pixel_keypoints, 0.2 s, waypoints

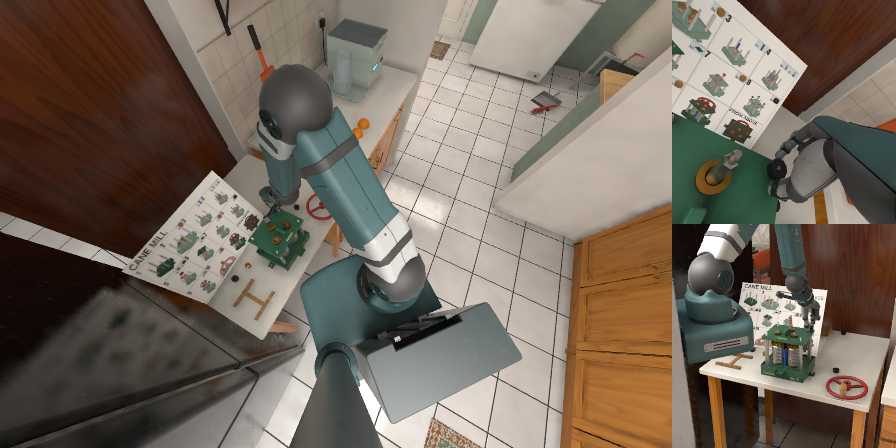R -239 -64 860, -2 43 90, -72 -63 29, 18, tips 10 23 125, 21 67 126, 7 45 70. Base. Camera 929, 0 -44 -90

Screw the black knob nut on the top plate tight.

R429447500439477502435470498t489508500i511493500m500500500 B500500500
